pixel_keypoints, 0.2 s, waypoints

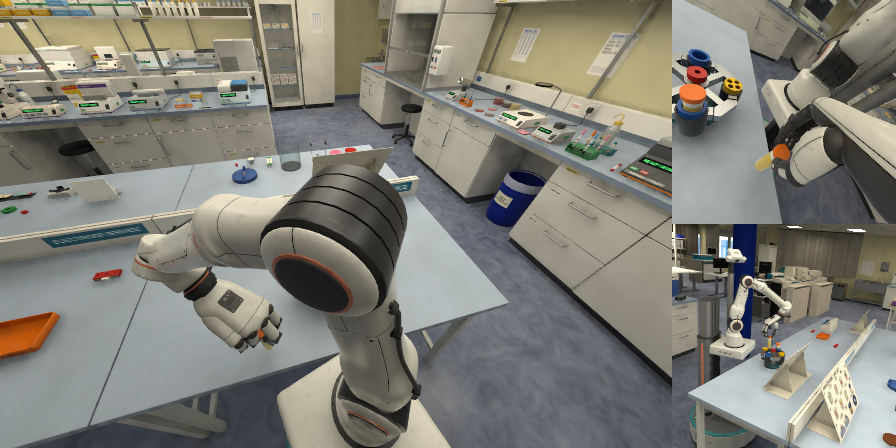R -197 272 584, 0 73 68, 93 26 -28, 24, tips 22 46 176, 34 91 177, 8 93 177, -14 58 81, -31 58 73. Base. Camera 759, 0 -73 -68

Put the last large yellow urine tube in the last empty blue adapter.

R409614468417645469427652476t502523492i498487496m500486495r499501499l500500499 B500500500
